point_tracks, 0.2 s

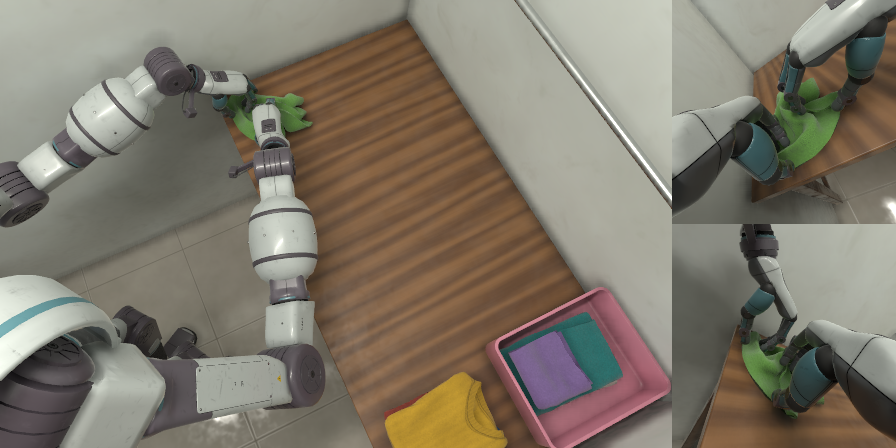R -178 -251 1267, -4 -6 100, -11 -99 -6, 45, tips 21 26 153, 30 92 154, 6 91 154. L -264 -313 1302, 3 31 95, -88 47 -13, 25, tips 21 -35 153, 30 -80 154, 6 -80 154. Base. Camera 1148, 0 -33 -94
0: (263.1, 121.5, 1.147)
1: (269.5, 140.7, 1.269)
2: (266.6, 115.9, 1.265)
3: (0.021, 0.026, 0.153)
4: (0.030, 0.092, 0.154)
5: (0.006, 0.091, 0.154)
10: (227.5, 82.3, 1.188)
11: (230.7, 111.9, 1.299)
12: (245.5, 104.7, 1.304)
13: (0.021, -0.035, 0.153)
14: (0.030, -0.080, 0.154)
15: (0.006, -0.080, 0.154)
base: (0.000, 0.000, 0.000)

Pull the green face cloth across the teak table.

0: (263.2, 122.0, 1.150)
1: (269.7, 142.0, 1.272)
2: (266.6, 115.6, 1.267)
3: (0.021, 0.021, 0.154)
4: (0.030, 0.091, 0.154)
10: (226.2, 83.2, 1.190)
11: (230.7, 112.4, 1.302)
12: (243.9, 106.0, 1.307)
13: (0.021, -0.037, 0.153)
14: (0.030, -0.076, 0.154)
15: (0.006, -0.076, 0.154)
